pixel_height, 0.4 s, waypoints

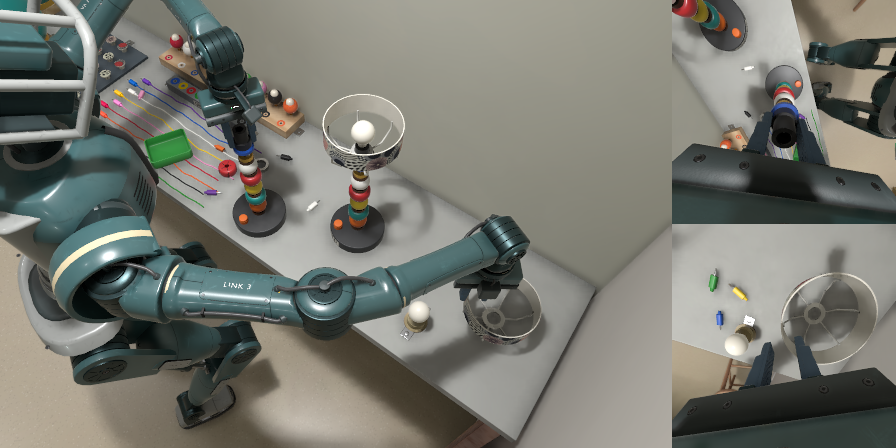R 262 898 396, 0 100 0, 100 0 -3, 30. L -189 747 662, 0 100 0, -93 0 -36, 33. Base. Camera 1026, 0 85 53, 100 1 0

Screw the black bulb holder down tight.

R473293128 L240137279501599500491 B500500500
